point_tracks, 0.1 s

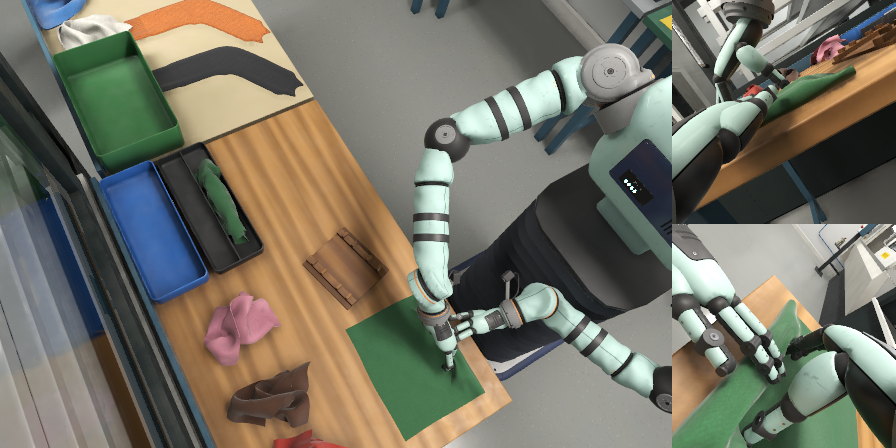R 223 264 1137, -8 40 91, 44 84 -33, 81, tips 12 -11 103, 18 86 105, 3 90 105. L 277 239 1201, -61 30 73, 68 -27 68, 24, tips 47 -87 63, 22 -121 81, 3 -126 87. Base. Camera 1938, 8 -40 -91
0: (451.6, 331.2, 1.027)
1: (424.7, 322.1, 1.153)
2: (447.5, 363.7, 1.120)
3: (0.012, -0.011, 0.103)
4: (0.018, 0.086, 0.105)
5: (0.003, 0.090, 0.105)
10: (497.2, 316.9, 1.113)
11: (458.6, 321.7, 1.216)
12: (448.8, 329.3, 1.186)
13: (0.047, -0.087, 0.063)
14: (0.022, -0.121, 0.081)
15: (0.003, -0.126, 0.087)
base: (0.000, 0.000, 0.000)

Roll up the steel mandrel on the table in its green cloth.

0: (449.8, 332.3, 1.026)
1: (423.0, 323.1, 1.152)
2: (445.8, 364.8, 1.119)
4: (0.018, 0.089, 0.105)
5: (0.003, 0.089, 0.105)
10: (492.6, 319.8, 1.115)
11: (453.4, 324.8, 1.214)
12: (446.9, 329.9, 1.195)
13: (0.046, -0.087, 0.063)
14: (0.022, -0.120, 0.081)
15: (0.000, -0.113, 0.099)
